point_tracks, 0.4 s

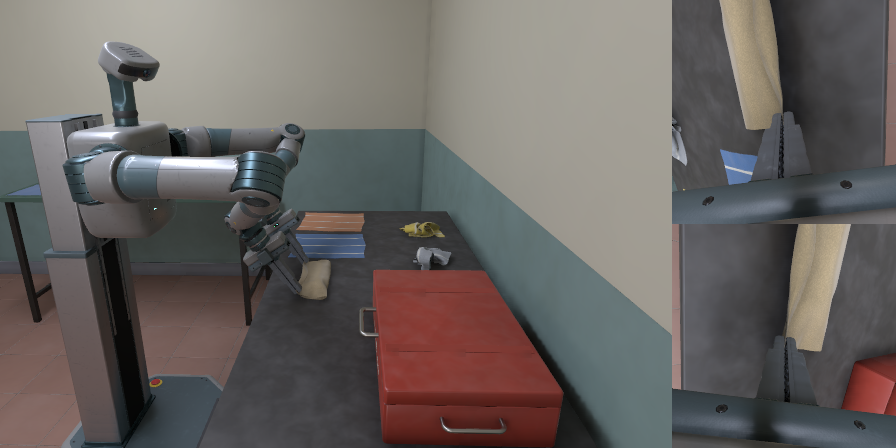R -115 186 1339, 57 77 28, 82 -53 -21, 2. L -107 120 1542, 56 81 19, -83 52 21, 2. Base. Camera 625, -1 -95 -31
0: (270.4, 256.0, 1.305)
1: (292.3, 288.9, 1.341)
2: (298.4, 285.1, 1.337)
10: (282.2, 229.9, 1.519)
11: (300.4, 260.3, 1.544)
12: (305.7, 257.0, 1.539)
base: (0.000, 0.000, 0.000)

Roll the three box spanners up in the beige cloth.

0: (272.8, 254.2, 1.303)
1: (294.0, 287.5, 1.339)
2: (299.9, 284.1, 1.335)
10: (284.5, 228.2, 1.517)
11: (302.0, 258.9, 1.542)
12: (307.0, 256.0, 1.538)
